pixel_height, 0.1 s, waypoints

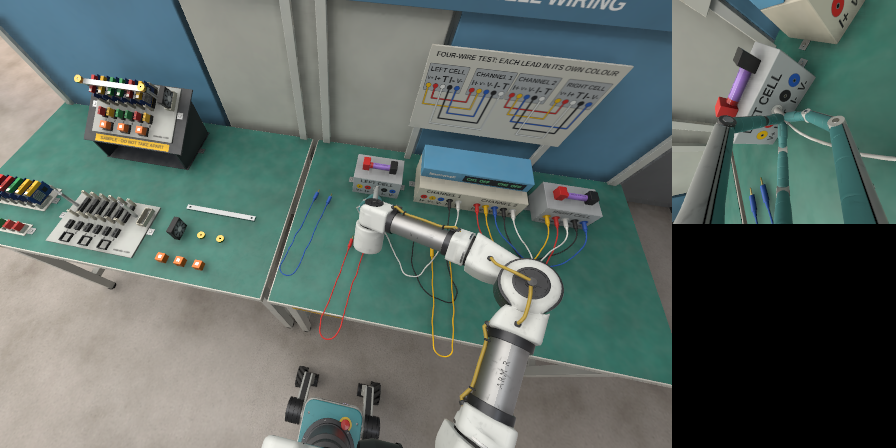R 136 838 570, 17 55 82, -11 84 -53, 2, tips 0 -7 197, 8 3 198, -8 2 198. Base. Camera 888, 0 88 48, 100 0 0

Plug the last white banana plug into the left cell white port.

R375194070500500500517t500492503i505505502m495505502 B500500500
